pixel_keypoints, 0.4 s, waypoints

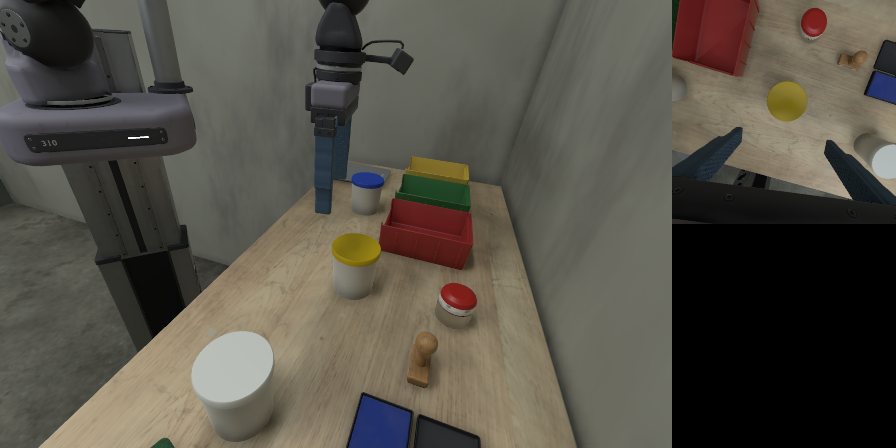R -6 -63 514, -6 85 53, -19 51 -84, 128. Camera 1268, 5 -85 -52

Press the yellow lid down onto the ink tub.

done
